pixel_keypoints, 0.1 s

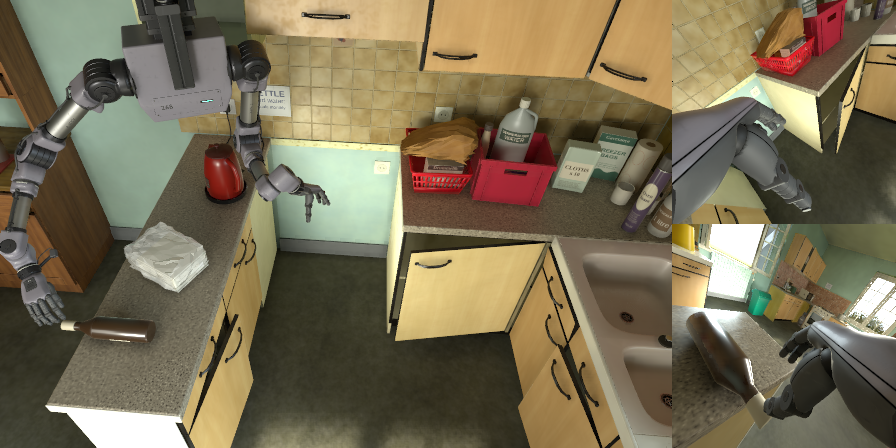R -881 277 1475, 31 81 51, 43 36 -83, 64, tips 15 7 124, 24 86 126, 5 86 125, -14 87 122, -36 86 110. L -69 -49 1695, 20 82 53, -53 55 -65, 96, tips 15 12 123, 26 -105 124, 5 -106 125, -16 -106 122, -40 -102 103. Base. Camera 1356, 2 -72 -69

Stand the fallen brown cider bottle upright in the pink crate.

R195590502225616507219642502t500500500i500501500m500500500r500500500l500500500 L473436500 B500500500
